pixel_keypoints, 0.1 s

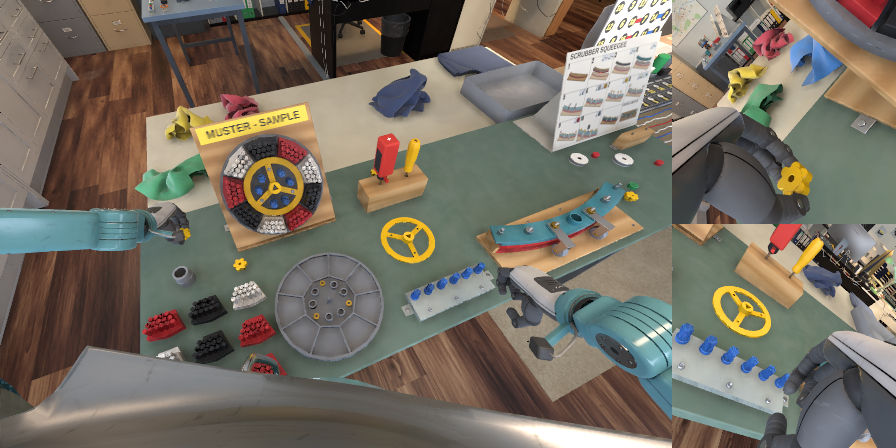R 324 152 531, 0 57 82, -4 -82 57, 13, tips 17 27 106, 17 67 108, 7 44 74. L -390 26 697, -1 54 84, 20 82 -53, 19, tips 15 -29 124, 24 -66 125, 6 -61 124. Base. Camera 651, 0 -58 -82

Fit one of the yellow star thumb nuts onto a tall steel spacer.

R705578499671631496662602503t500500500i500500500m500500499 L313488427339538442342525432t502483495i498511497m500505499
